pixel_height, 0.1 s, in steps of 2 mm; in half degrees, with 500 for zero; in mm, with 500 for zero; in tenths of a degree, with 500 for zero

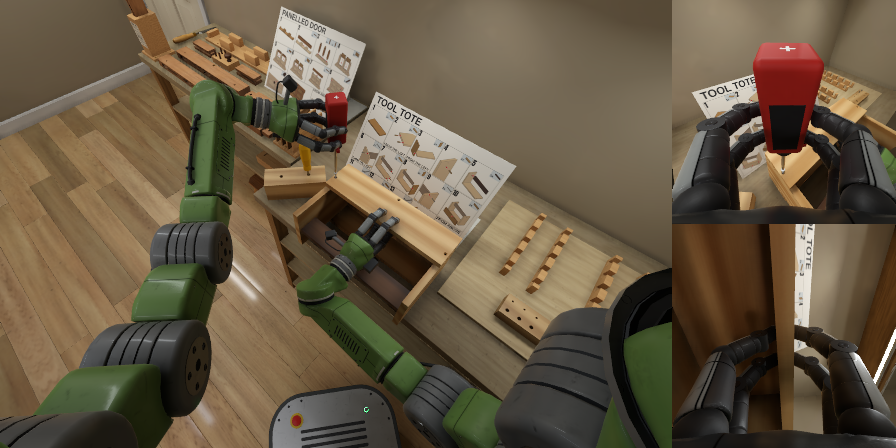R 127 616 420, 67 -7 74, -4 -100 -5, 9, tips 18 -11 145, 18 13 146, -18 13 146, -18 -11 146. L 1 452 556, 94 33 12, 13 -1 -99, 35, tips 19 25 146, 18 -25 145, -18 -24 144, -18 26 146. Base. Camera 1560, 0 83 55, 100 0 0

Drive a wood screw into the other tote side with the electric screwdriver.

R387220471501500500491t500532479i501452461m500452460r500545465 L335129553500500500485t500463482i498550470m498550465r498450471 B500500500
